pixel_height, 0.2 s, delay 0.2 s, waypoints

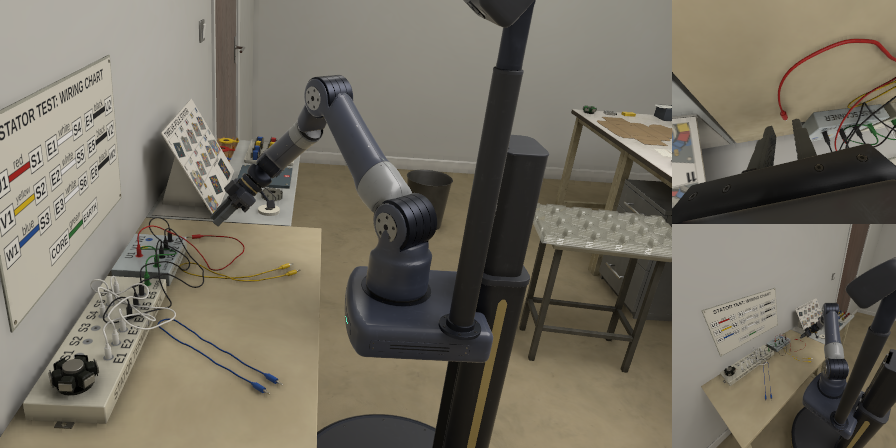R -288 738 1576, -65 71 -27, 38 0 -92, 26. Base. Camera 794, 3 42 91, 100 -7 0

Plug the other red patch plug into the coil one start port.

R205225039500499500500 B500500500
